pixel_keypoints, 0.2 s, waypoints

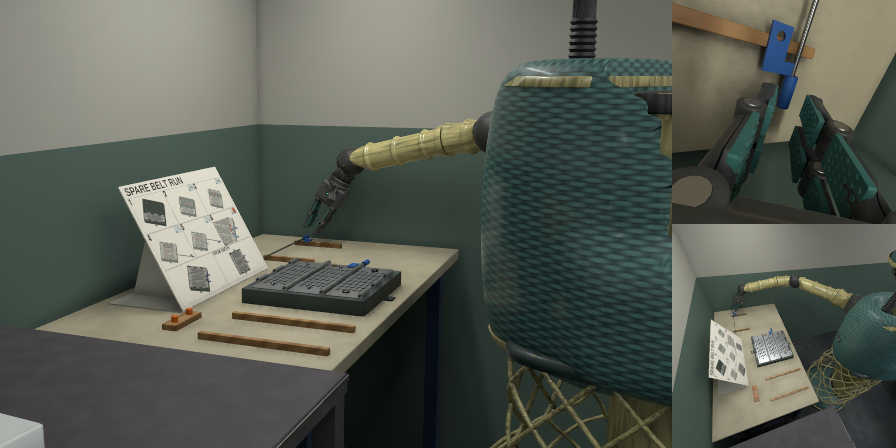R -67 3 2411, -48 81 34, -80 -56 20, 23. Base. Camera 1348, 0 -98 -18

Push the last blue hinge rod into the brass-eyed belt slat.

R492463504 B500500500
